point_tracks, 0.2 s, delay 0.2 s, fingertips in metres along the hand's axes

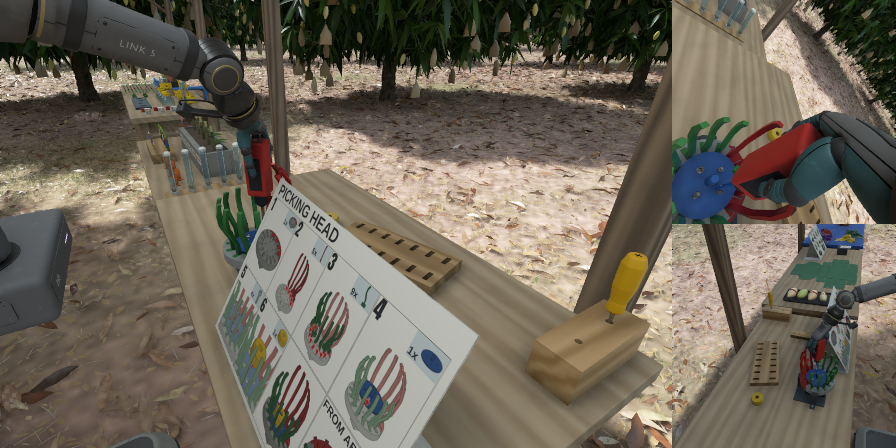R -152 -111 710, 4 89 46, 24 -45 86, 35, tips 11 14 104, 20 62 105, 5 63 105. Base. Camera 479, 0 -89 -46
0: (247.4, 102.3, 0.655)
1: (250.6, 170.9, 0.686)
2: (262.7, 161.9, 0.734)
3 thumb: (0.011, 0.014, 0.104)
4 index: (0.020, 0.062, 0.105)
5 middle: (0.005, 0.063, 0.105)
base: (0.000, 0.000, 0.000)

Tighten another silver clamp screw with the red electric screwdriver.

0: (248.5, 109.6, 0.660)
1: (252.8, 176.3, 0.696)
2: (261.6, 169.5, 0.731)
3 thumb: (0.017, 0.053, 0.089)
4 index: (0.018, 0.043, 0.100)
5 middle: (0.004, 0.044, 0.098)
